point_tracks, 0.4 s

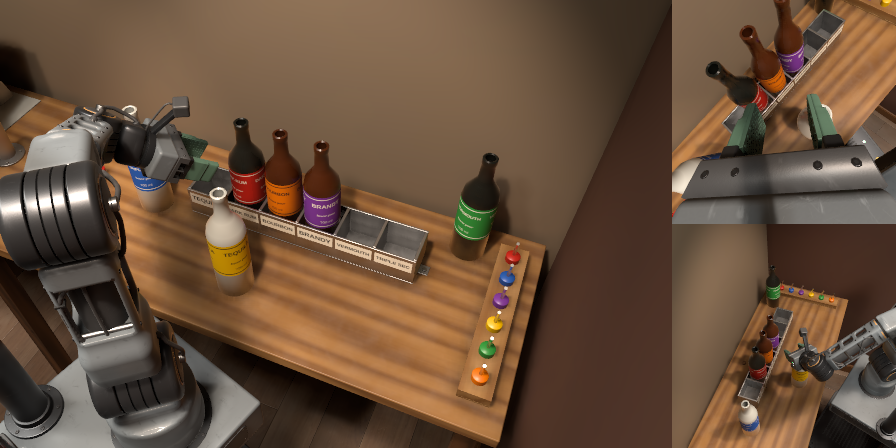R -230 -110 1039, 72 13 69, 43 69 -58, 50. Camera 1844, 1 -66 -76
0: (135.4, 143.8, 0.957)
1: (195.2, 146.3, 1.059)
2: (207.6, 172.0, 1.019)

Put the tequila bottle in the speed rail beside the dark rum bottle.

0: (127.5, 166.0, 0.944)
1: (192.3, 170.7, 1.042)
2: (200.4, 198.5, 0.998)
